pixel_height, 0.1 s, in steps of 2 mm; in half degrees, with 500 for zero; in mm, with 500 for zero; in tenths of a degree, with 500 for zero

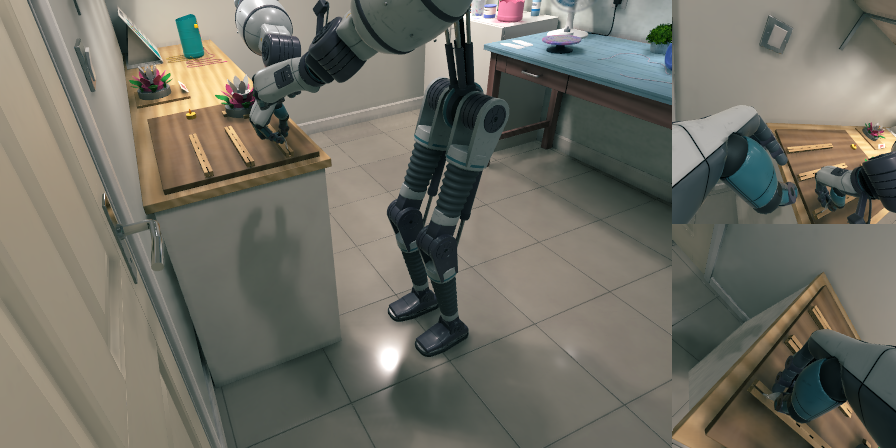R -201 515 1250, 21 85 49, -85 41 -35, 0, tips 21 49 153, 34 66 155, 9 67 154. L -148 318 995, -10 57 82, 96 -14 22, 16, tips 22 -32 153, 23 -83 155, 9 -55 92. Base. Camera 1398, -4 56 83, 100 7 0

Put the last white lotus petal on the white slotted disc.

R278125454500500500500t501506498i499496499m500499499 L279094540500500500501t500500500i500500501m500500500 B500500500
